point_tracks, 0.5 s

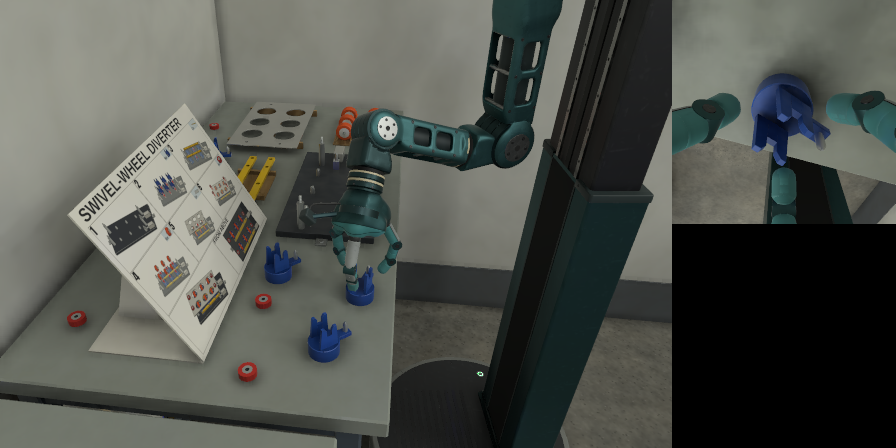R 43 79 918, 0 84 55, 31 -52 79, 65, tips 0 -41 152, 35 20 153, -35 20 153. Base. Camera 632, 1 -84 -55
0: (361.1, 209.9, 0.852)
1: (352.2, 282.2, 0.885)
2: (365.4, 254.0, 0.952)
3: (0.000, -0.041, 0.152)
4: (0.035, 0.020, 0.153)
5: (-0.035, 0.020, 0.153)
base: (0.000, 0.000, 0.000)

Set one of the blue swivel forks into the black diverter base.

0: (360.5, 236.4, 0.880)
1: (351.8, 305.7, 0.912)
2: (364.6, 276.5, 0.980)
3: (0.000, -0.042, 0.153)
4: (0.035, 0.021, 0.153)
5: (-0.035, 0.021, 0.153)
